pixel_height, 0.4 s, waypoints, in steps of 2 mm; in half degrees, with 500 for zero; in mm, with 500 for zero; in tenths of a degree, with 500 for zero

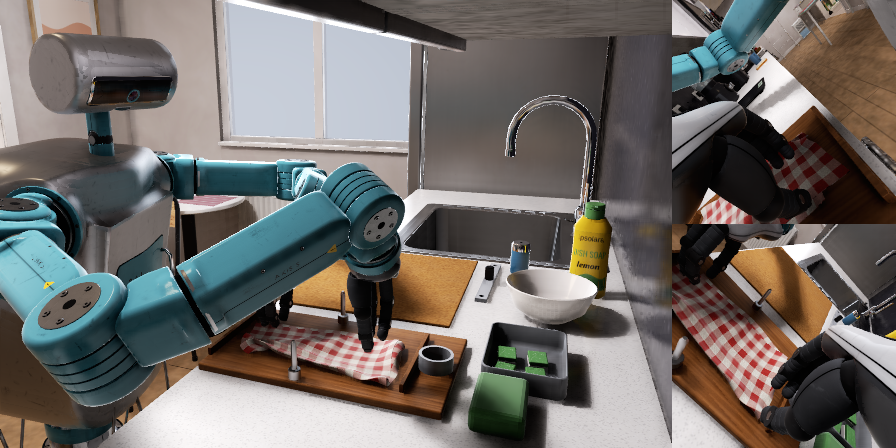R 42 321 651, 1 100 0, 30 0 96, 20, tips 15 29 124, 21 64 125, 4 64 125. L -99 368 821, -8 97 -23, 34 25 91, 36, tips 15 -22 124, 21 -73 125, 4 -73 125. Base. Camera 1322, 0 26 97, 100 1 0

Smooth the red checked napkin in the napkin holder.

R370334501500500500501t500501501i500501500m500501500 L276318473500501501499t500500500i500500500m500500500 B500500500
